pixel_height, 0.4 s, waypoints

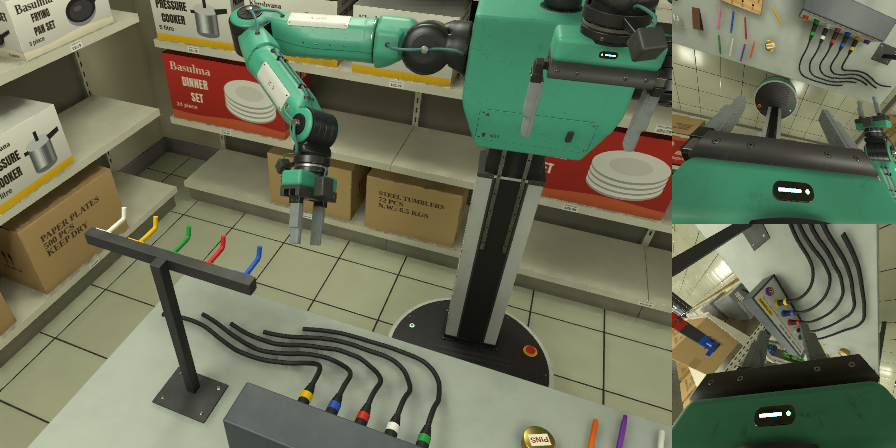R -53 639 752, -7 74 -67, 61 56 56, 48. L 301 318 578, 0 100 0, -96 0 27, 110. Camera 921, 0 63 78, 100 -1 0

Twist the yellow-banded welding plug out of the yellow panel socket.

R303284206485463531500 L577132603500500500500
